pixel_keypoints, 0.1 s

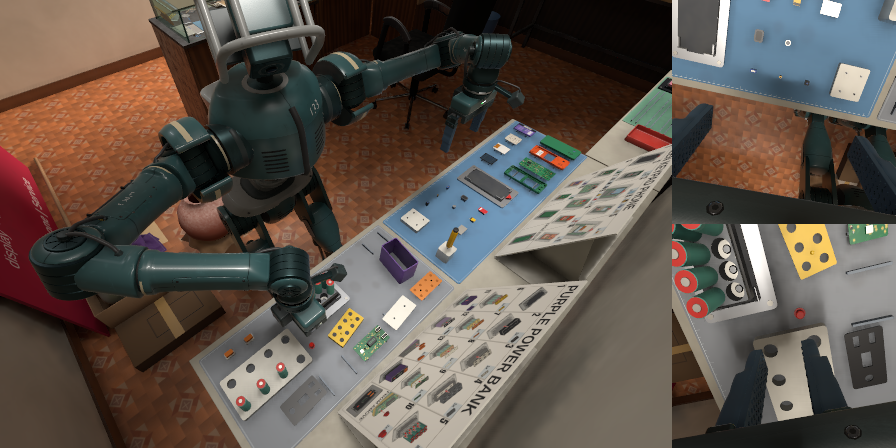R -69 196 691, 1 60 80, 66 60 -45, 29. L 309 -218 851, 0 61 79, -75 52 -40, 110. Base. Camera 778, 0 -61 -79

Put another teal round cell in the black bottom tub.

R444643466445663471460691470 L638302500 B500500500
